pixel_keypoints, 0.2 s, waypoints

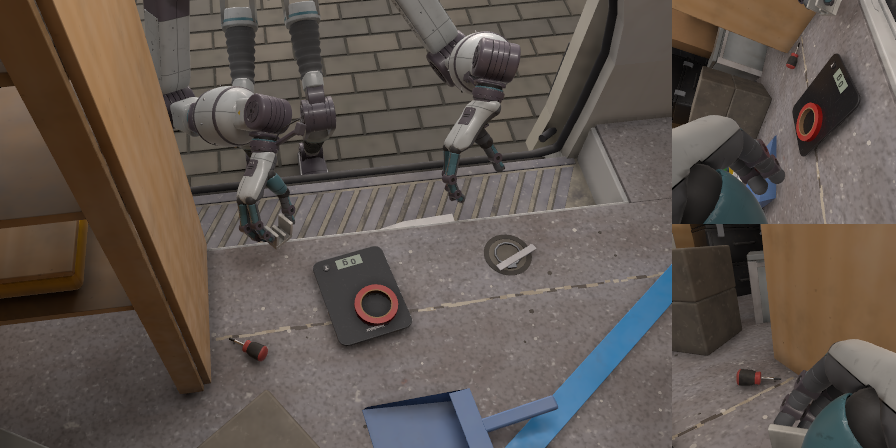R -132 7 1542, 38 83 40, -68 55 -49, 47, tips 21 22 153, 30 89 154, 6 90 154. L 305 -98 1493, 35 83 42, 79 -51 34, 109, tips 21 7 153, 30 -123 155, 6 -123 154. Camera 1965, 0 -56 -83

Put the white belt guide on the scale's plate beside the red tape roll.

R435460483468513483453535488t501514498i500490498m500495499 L624357500661409501616454499t500500500i500500500m500499500
